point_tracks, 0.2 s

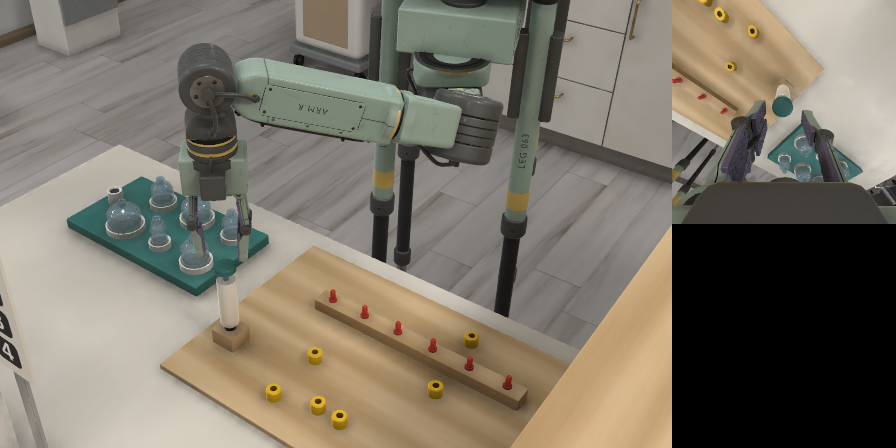R -157 25 1156, -1 81 59, -100 3 -5, 45. Camera 883, 0 -81 -58
0: (213.4, 166.9, 1.085)
1: (244.2, 240.5, 1.157)
2: (196.2, 242.0, 1.154)

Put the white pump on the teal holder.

0: (214.4, 172.5, 1.090)
1: (244.9, 245.7, 1.161)
2: (197.4, 247.3, 1.158)
